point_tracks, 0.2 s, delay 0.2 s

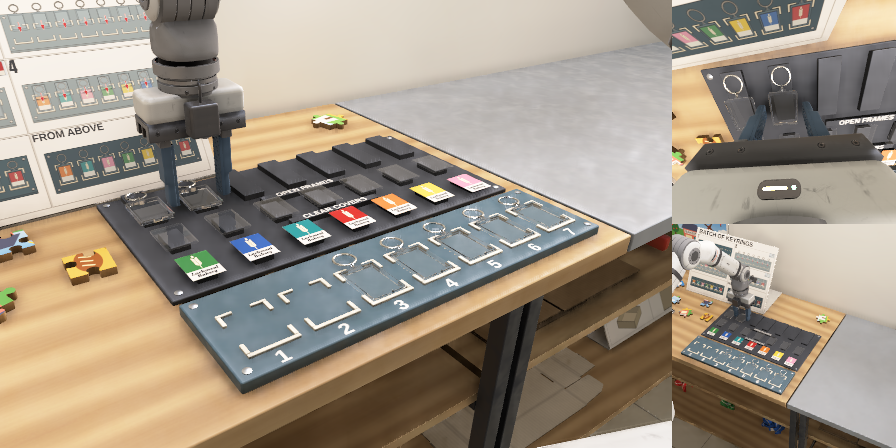R -163 -42 710, -2 88 47, 84 -24 48, 51. Camera 317, 2 -88 -47
0: (187.5, 87.2, 0.653)
1: (167.6, 194.2, 0.692)
2: (225.2, 181.5, 0.727)

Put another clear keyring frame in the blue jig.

0: (188.3, 88.2, 0.654)
1: (174.3, 193.7, 0.696)
2: (220.5, 183.5, 0.724)
